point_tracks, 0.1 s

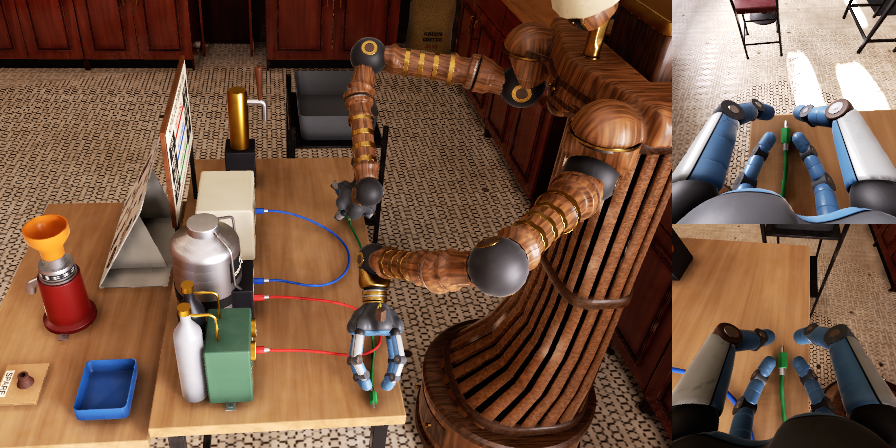R 43 -72 2040, -16 6 98, 76 64 9, 44, tips 0 -32 179, 32 0 179, 0 32 179, -32 0 179. L 92 361 1459, 1 97 -24, -67 -17 -72, 44, tips 0 32 179, 32 0 179, 0 -32 179, -32 0 178. Base. Camera 1216, 4 -80 -59
0: (355.9, 196.9, 1.922)
1: (340.9, 194.0, 2.037)
2: (356.2, 207.0, 2.043)
3: (0.000, -0.032, 0.179)
4: (0.032, 0.000, 0.179)
5: (0.000, 0.032, 0.179)
6: (-0.032, 0.000, 0.179)
10: (374.3, 328.0, 1.487)
11: (366.5, 381.3, 1.436)
12: (384.0, 381.1, 1.482)
13: (0.000, 0.032, 0.179)
14: (0.032, 0.000, 0.179)
15: (0.000, -0.032, 0.179)
16: (-0.032, 0.000, 0.178)
base: (0.000, 0.000, 0.000)

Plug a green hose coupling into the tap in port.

0: (356.1, 197.4, 1.923)
1: (341.1, 194.6, 2.038)
2: (356.3, 207.6, 2.044)
3: (0.000, -0.033, 0.178)
10: (374.3, 328.7, 1.488)
11: (366.3, 381.9, 1.437)
12: (383.9, 381.7, 1.484)
13: (0.000, 0.033, 0.179)
